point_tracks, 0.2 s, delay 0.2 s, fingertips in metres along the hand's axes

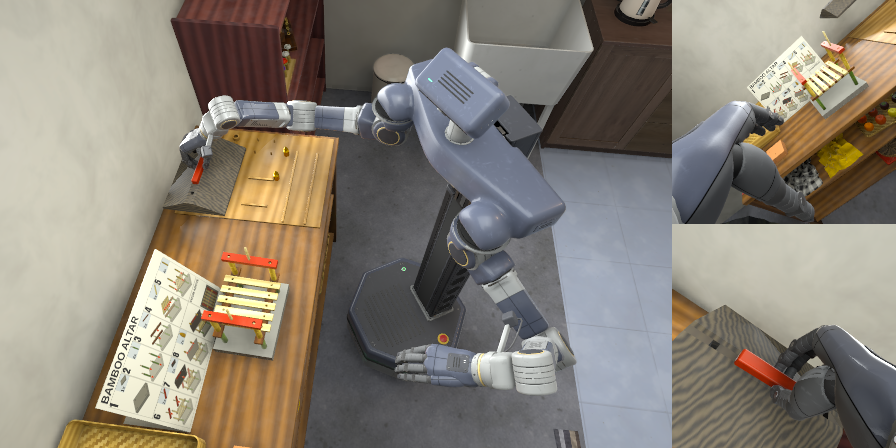R -400 -174 1342, 1 53 85, -99 -10 7, 12, tips 15 35 123, 23 62 125, 6 62 125, -10 43 56, -22 42 51. L 193 302 965, -23 46 86, 94 33 7, 96, tips 15 12 123, 21 -106 124, 4 -106 125, -13 -107 122, -28 -104 102. Base. Camera 1374, 0 -53 -85
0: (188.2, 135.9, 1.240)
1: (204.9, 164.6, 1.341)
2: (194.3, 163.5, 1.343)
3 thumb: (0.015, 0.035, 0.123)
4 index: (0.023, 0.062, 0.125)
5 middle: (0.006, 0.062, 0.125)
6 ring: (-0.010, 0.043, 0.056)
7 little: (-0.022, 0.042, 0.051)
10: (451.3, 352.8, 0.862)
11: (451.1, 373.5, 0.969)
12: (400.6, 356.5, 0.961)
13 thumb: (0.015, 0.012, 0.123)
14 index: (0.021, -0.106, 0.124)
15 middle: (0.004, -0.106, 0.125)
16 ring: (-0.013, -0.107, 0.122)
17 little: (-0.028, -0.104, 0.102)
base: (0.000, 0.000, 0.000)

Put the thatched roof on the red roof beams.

0: (192.2, 150.7, 1.156)
1: (207.7, 179.9, 1.257)
2: (200.7, 179.2, 1.258)
3 thumb: (0.017, 0.059, 0.112)
4 index: (0.021, 0.048, 0.119)
5 middle: (0.005, 0.049, 0.119)
7 little: (-0.021, 0.041, 0.051)
10: (451.4, 353.0, 0.862)
11: (451.2, 373.7, 0.969)
12: (400.6, 356.7, 0.961)
